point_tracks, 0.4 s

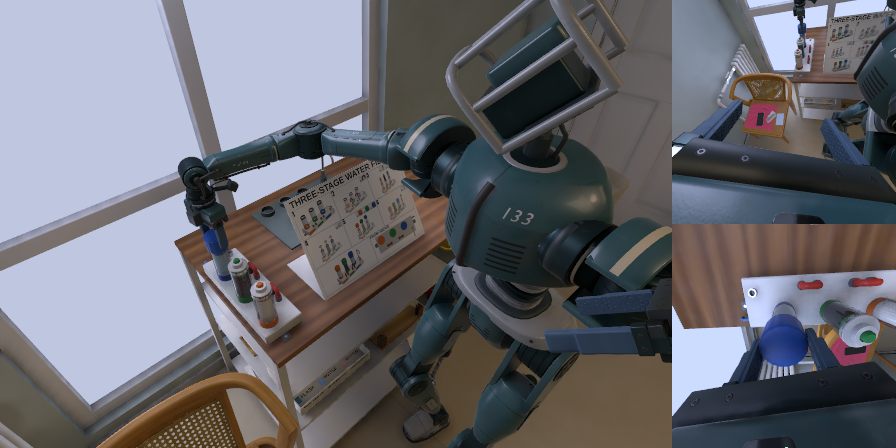R -326 38 1073, 4 76 65, 78 38 -50, 58. L 259 105 430, -68 23 70, 69 -14 71, 110. Base. Camera 882, -4 -77 -64
0: (202.3, 201.8, 0.995)
1: (204.9, 231.6, 1.092)
2: (223.2, 243.1, 1.054)
10: (727.3, 311.7, 0.346)
11: (589.6, 303.6, 0.476)
12: (558.0, 341.5, 0.383)
base: (0.000, 0.000, 0.000)

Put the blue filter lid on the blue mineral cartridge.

0: (202.4, 202.1, 0.996)
1: (203.9, 231.0, 1.096)
2: (224.5, 244.3, 1.051)
10: (726.7, 311.6, 0.346)
11: (589.3, 303.6, 0.476)
12: (557.5, 341.5, 0.383)
